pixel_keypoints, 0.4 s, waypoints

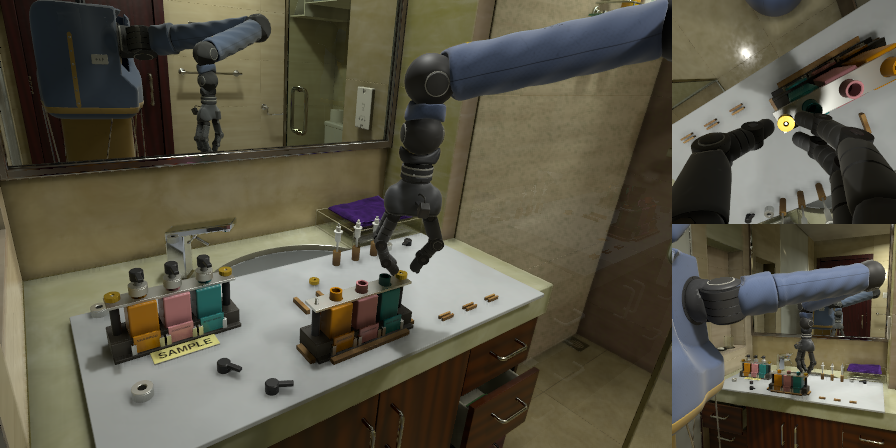R 141 79 893, -7 93 37, -100 -5 -5, 24, tips 0 -24 177, 15 23 178, -15 23 178. Base. Camera 1348, 6 -93 -37

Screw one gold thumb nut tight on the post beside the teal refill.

R573474502573551520559561484t500501500i500500500m500500500 B500500500
